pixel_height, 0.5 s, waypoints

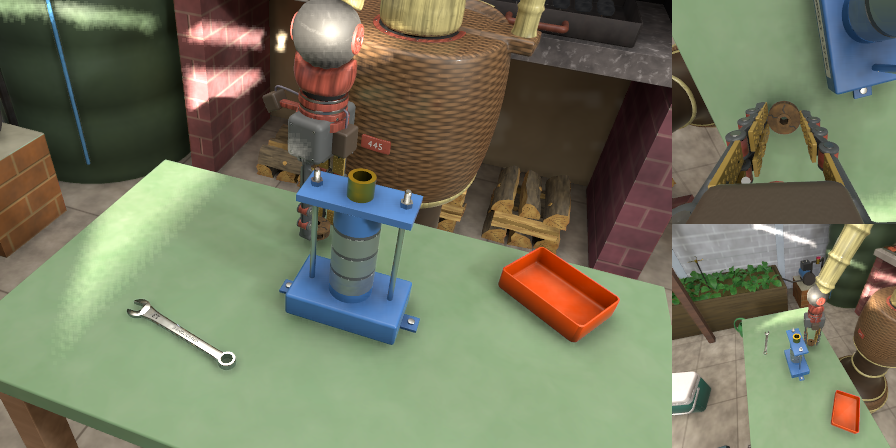R 3 502 653, 0 100 1, -53 0 -85, 40. Camera 547, 4 62 79, 100 -6 0

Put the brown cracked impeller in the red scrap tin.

R435226083501432499494
